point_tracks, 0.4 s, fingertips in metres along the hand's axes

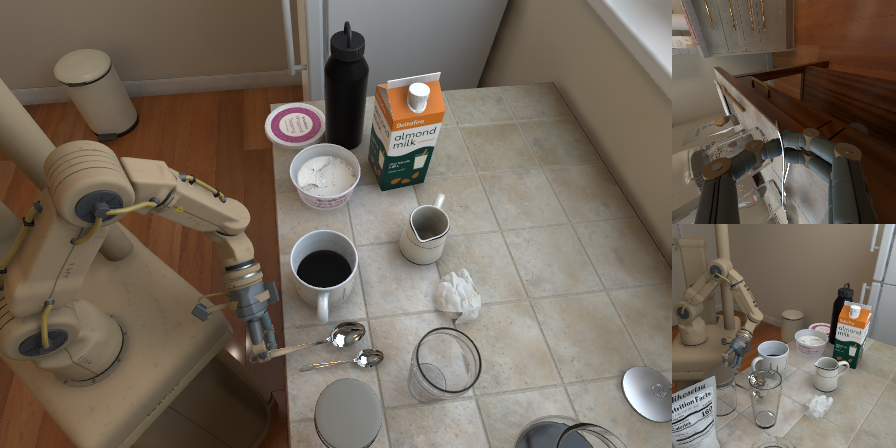R -108 214 647, 27 96 6, -10 -4 99, 0, tips 0 -7 108, 10 4 108, -10 4 109. Camera 680, 1 -54 -84
0: (245.1, 286.0, 0.639)
1: (266.2, 360.6, 0.637)
2: (267.0, 356.0, 0.657)
3 thumb: (0.000, -0.007, 0.108)
4 index: (0.010, 0.004, 0.108)
5 middle: (-0.010, 0.004, 0.109)

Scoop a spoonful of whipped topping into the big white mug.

0: (241.2, 276.5, 0.612)
1: (263.3, 354.4, 0.610)
2: (264.2, 349.7, 0.630)
3 thumb: (0.000, 0.009, 0.096)
4 index: (0.010, -0.008, 0.101)
5 middle: (-0.010, -0.010, 0.100)
